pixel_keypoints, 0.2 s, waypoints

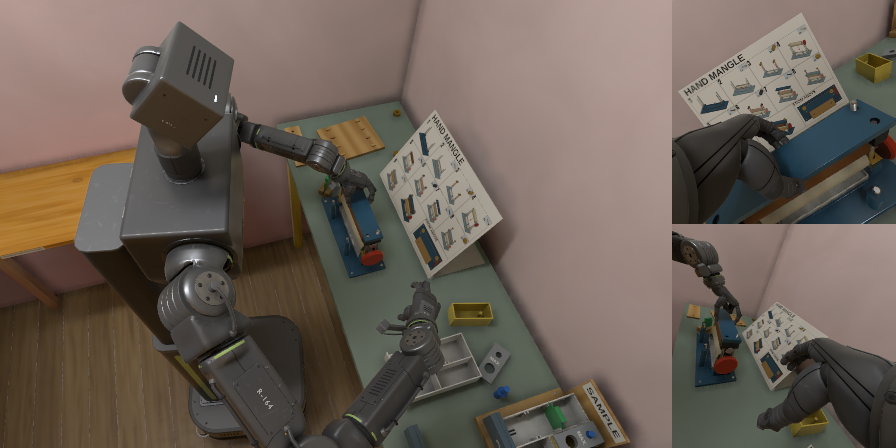R 169 181 1034, -17 16 97, 49 -84 22, 67, tips 13 0 105, 20 79 106, 5 79 106, -8 34 55, -18 33 50. L 68 -64 1288, 4 72 70, -95 23 -19, 46, tips 13 -10 105, 20 -69 105, 6 -69 105, -8 -35 47, -18 -35 42. Base. Camera 2050, 3 -55 -83

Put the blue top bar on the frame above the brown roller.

R590616500562641499581588501t500500500i500500500m500500500r500500500l500500500 L522417502514469503531463501t503464489i499519496m500519495r500500500l501501501 B500500500
